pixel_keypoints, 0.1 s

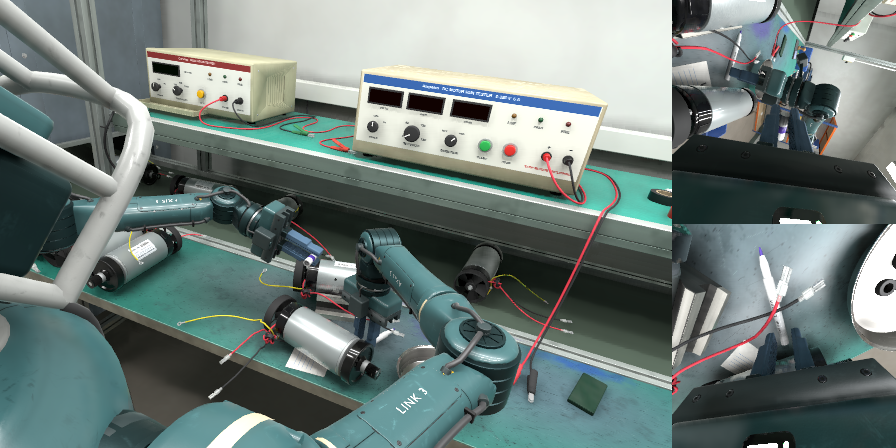R 57 226 820, -10 90 42, 68 37 -64, 22. L -42 60 798, 86 47 -18, 34 -80 -49, 14. Camera 579, 10 -90 -42

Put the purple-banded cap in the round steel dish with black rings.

R540560469521630475539650471 L426501500479539504475551496
